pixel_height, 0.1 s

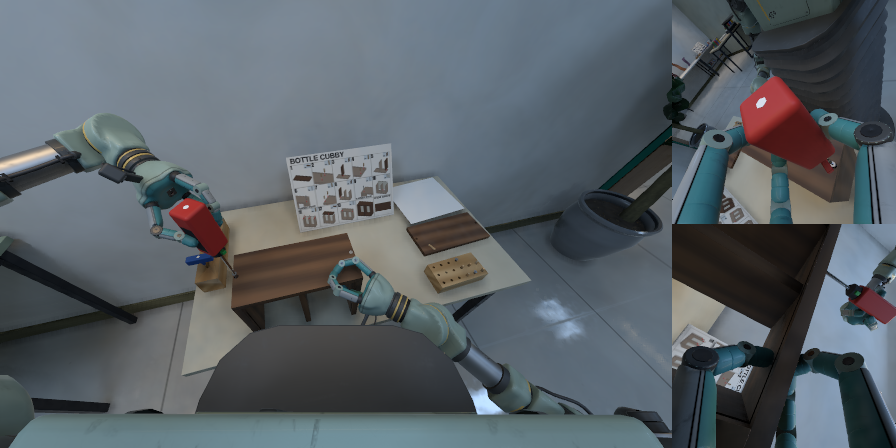R -10 484 266, -87 -1 50, 1 -100 0, 10, tips 0 -19 133, 5 8 131, -6 8 131. L -229 307 266, 77 42 -49, -57 7 -82, 32, tips 0 39 147, 11 -14 142, -11 -12 142. Base. Head 0 49. Camera 729, 0 75 66, 100 0 0

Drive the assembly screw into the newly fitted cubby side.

R331272244500500499502t499526475i489475484m522484474 L210227415501503501485t500453474i492531486m505529488 B500500500
